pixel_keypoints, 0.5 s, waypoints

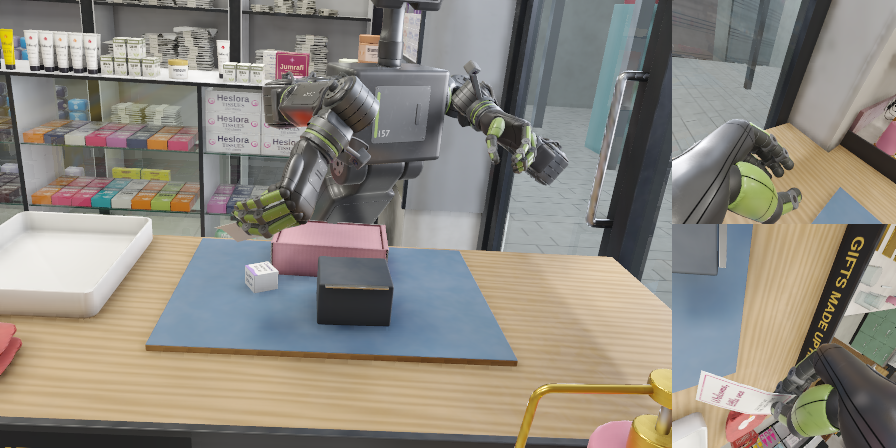R -126 -7 832, -91 37 21, 22 82 -52, 0, tips 15 42 124, 21 51 125, 4 56 124, -12 49 121, -28 51 110. L 326 -126 1108, -31 78 -55, -91 -7 41, 20, tips 15 -29 125, 21 -65 126, 4 -64 125, -13 -65 121, -27 -66 109. Base. Camera 1357, 6 -93 -35

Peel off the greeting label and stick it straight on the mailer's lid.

R487442501412482501414499501t502508497i499495498m500498499r500500500l500500500 L677338500658400500679401500t500500500i501500500m500500500r500500500l500500500 B479463422
